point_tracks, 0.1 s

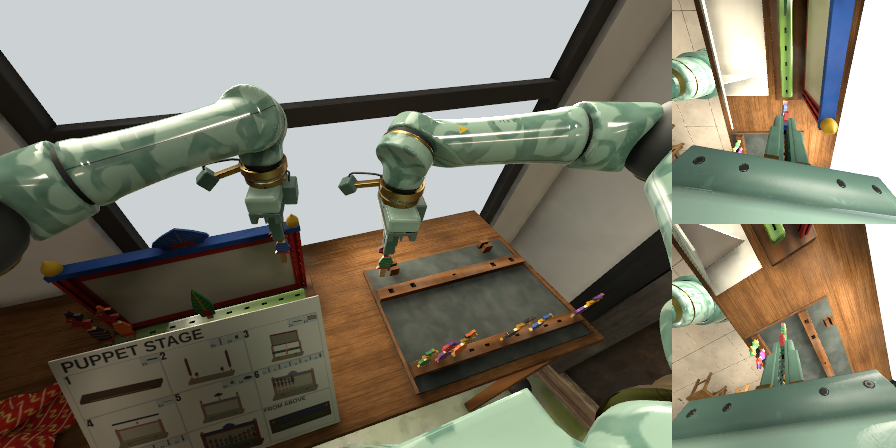R 102 43 506, 0 72 69, -3 -69 72, 4. L -108 14 487, 0 72 69, -3 -69 72, 4. Base. Camera 689, 0 -72 -69
0: (397.9, 196.2, 0.422)
1: (388.7, 249.7, 0.497)
2: (386.5, 240.4, 0.514)
10: (265.7, 176.8, 0.404)
11: (278.4, 226.2, 0.496)
12: (276.7, 235.4, 0.479)
base: (0.000, 0.000, 0.000)

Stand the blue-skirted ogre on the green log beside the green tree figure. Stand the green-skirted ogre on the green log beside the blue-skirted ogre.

0: (398.7, 196.4, 0.422)
1: (389.0, 249.1, 0.498)
2: (387.2, 241.3, 0.512)
10: (266.1, 177.0, 0.403)
11: (278.5, 227.1, 0.494)
12: (277.2, 234.7, 0.479)
base: (0.006, 0.047, 0.107)
